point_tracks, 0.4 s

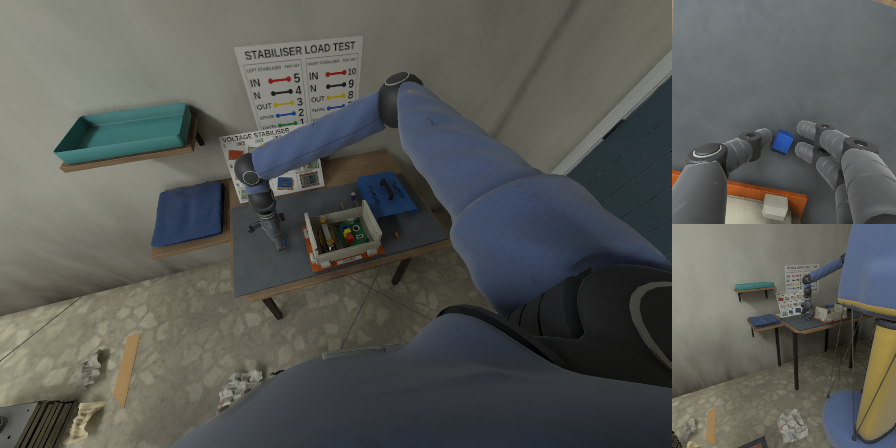R -230 71 902, 0 59 81, -45 -72 52, 31, tips 0 -27 177, 15 26 178, -15 26 178. Base. Head -17 53. Camera 1588, 0 -60 -80
0: (270.9, 223.1, 0.805)
1: (279.8, 245.4, 0.889)
2: (275.8, 235.8, 0.915)
3: (0.000, -0.027, 0.177)
4: (0.015, 0.026, 0.178)
5: (-0.015, 0.026, 0.178)
base: (0.000, 0.000, 0.000)
head: (-0.298, 0.920)

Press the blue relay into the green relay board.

0: (271.4, 224.6, 0.812)
1: (280.2, 246.6, 0.896)
2: (276.2, 237.0, 0.923)
5: (-0.015, 0.026, 0.179)
head: (-0.300, 0.920)
